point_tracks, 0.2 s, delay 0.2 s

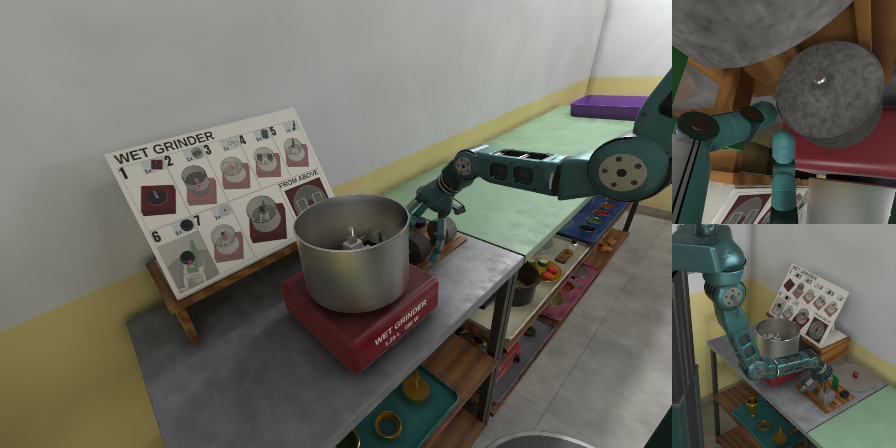R 181 26 824, -53 77 36, -18 31 -93, 66, tips 0 -16 153, 79 45 149, -14 8 152. Base. Camera 514, -12 -86 -49
0: (435.9, 195.8, 0.781)
1: (405.3, 227.8, 0.864)
2: (406.0, 239.0, 0.784)
3: (0.000, -0.016, 0.153)
4: (0.079, 0.045, 0.149)
5: (-0.014, 0.008, 0.152)
base: (0.000, 0.000, 0.000)

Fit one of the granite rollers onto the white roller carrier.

0: (436.5, 195.8, 0.782)
1: (406.1, 228.9, 0.858)
2: (406.7, 238.0, 0.791)
3: (0.000, -0.011, 0.153)
4: (0.069, 0.040, 0.152)
5: (-0.010, 0.006, 0.152)
base: (0.000, 0.000, 0.001)
